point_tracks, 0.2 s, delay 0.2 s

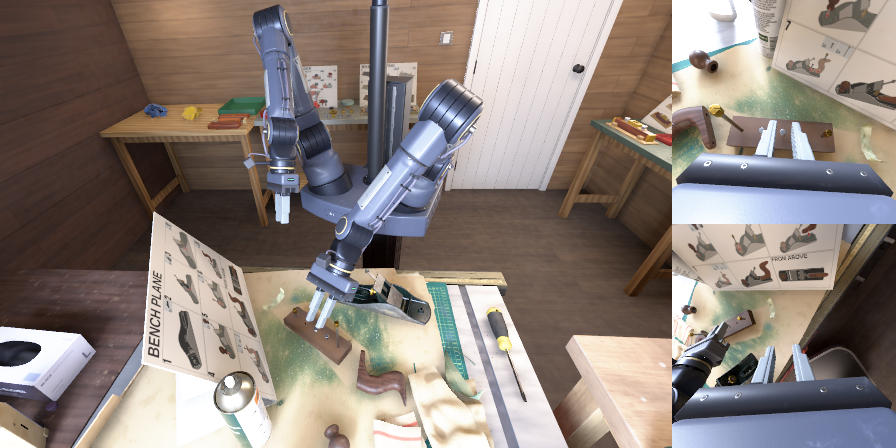R -146 -17 839, -4 98 20, -52 -19 83, 24. L -46 221 717, -40 92 2, -77 -35 53, 20. Base. Camera 670, -5 -80 -59
0: (281.3, 172.0, 0.815)
1: (284.4, 218.2, 0.821)
2: (278.2, 215.4, 0.858)
10: (335.6, 270.9, 0.714)
11: (308.8, 313.7, 0.728)
12: (321.6, 322.7, 0.706)
base: (0.000, 0.000, 0.000)

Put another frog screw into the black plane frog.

0: (281.4, 172.1, 0.815)
1: (284.4, 218.3, 0.821)
2: (278.2, 215.4, 0.857)
10: (335.5, 274.6, 0.720)
11: (309.1, 317.2, 0.734)
12: (322.0, 326.1, 0.712)
